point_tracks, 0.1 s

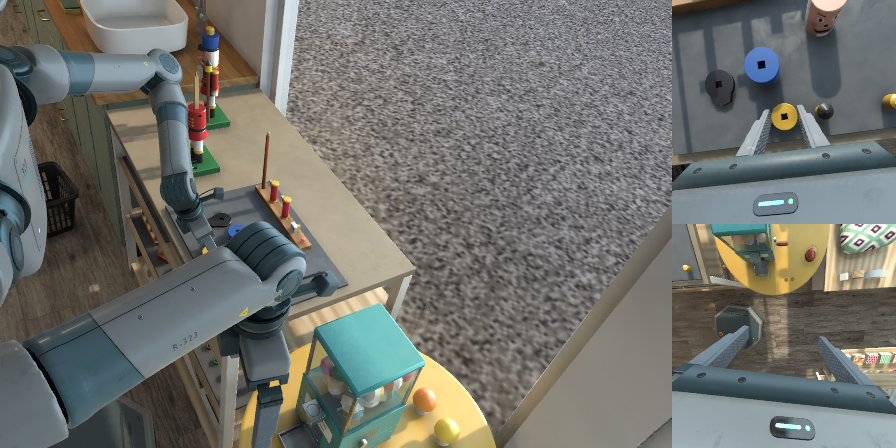R -117 229 749, -16 72 67, 33 68 -66, 128. L -345 70 1537, 14 59 79, 51 64 -57, 48. Base. Camera 1168, 16 -73 -67
0: (254.4, 340.0, 0.669)
1: (237.2, 346.3, 0.798)
2: (261.6, 442.7, 0.701)
10: (196.8, 222.4, 1.442)
11: (216.1, 256.3, 1.518)
12: (206.8, 239.9, 1.557)
base: (0.000, 0.000, 0.000)

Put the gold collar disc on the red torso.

0: (254.1, 339.8, 0.669)
1: (237.2, 346.3, 0.798)
2: (261.5, 442.6, 0.700)
10: (196.4, 209.9, 1.434)
11: (215.2, 243.4, 1.512)
12: (207.2, 229.6, 1.546)
